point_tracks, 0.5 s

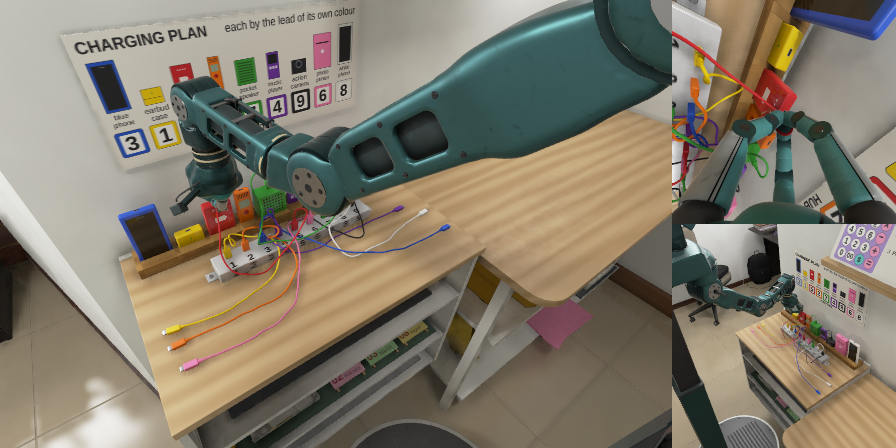R -256 -57 747, -32 30 90, -42 -90 14, 0, tips 0 -8 155, 4 3 155, -7 4 154. Base. Camera 592, 1 -74 -67
0: (213.7, 171.5, 0.639)
1: (214.6, 200.1, 0.745)
2: (211.0, 191.7, 0.748)
3: (0.000, -0.008, 0.155)
4: (0.004, 0.003, 0.155)
5: (-0.007, 0.004, 0.154)
base: (0.000, 0.000, 0.000)

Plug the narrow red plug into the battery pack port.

0: (199.3, 183.2, 0.596)
1: (207.3, 217.6, 0.700)
2: (206.3, 206.7, 0.708)
3: (0.000, 0.008, 0.147)
4: (-0.012, -0.006, 0.144)
5: (0.009, -0.005, 0.145)
